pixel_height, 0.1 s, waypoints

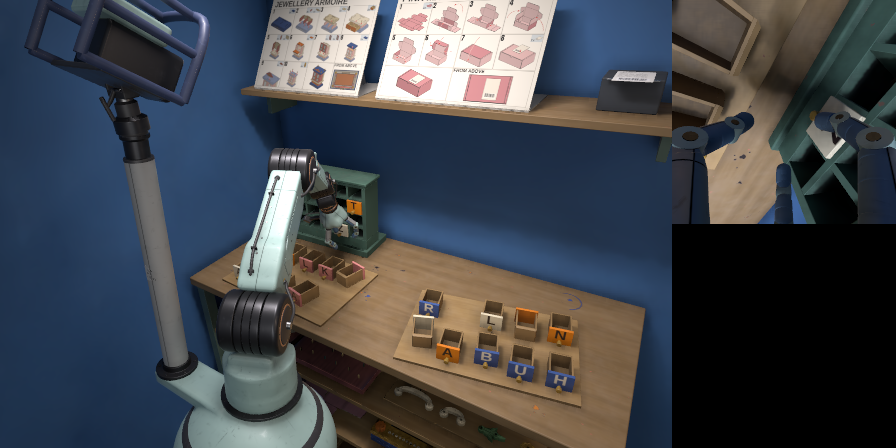R -28 776 1371, 21 93 31, 54 -38 76, 72, tips 0 -44 147, 38 22 147, -38 22 146. Base. Camera 871, -3 47 88, 100 6 0

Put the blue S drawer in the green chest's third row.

R320246100500500500499t500500500i500499500m500500500 B500501500
